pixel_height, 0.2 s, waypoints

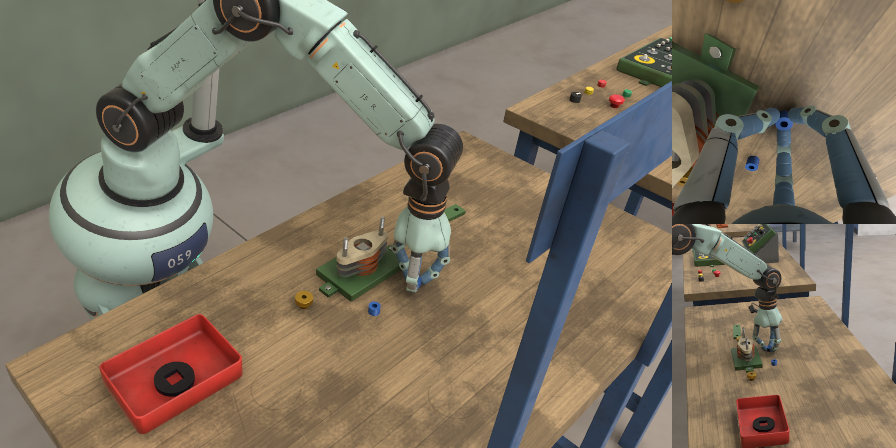R 174 773 850, 1 100 0, 68 -1 -74, 14, tips 0 -14 146, 12 7 146, -15 8 147. Base. Camera 791, 3 61 79, 100 -5 0

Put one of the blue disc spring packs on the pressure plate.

R417265045500500500486t500508496i489495494m511494494 B500500500
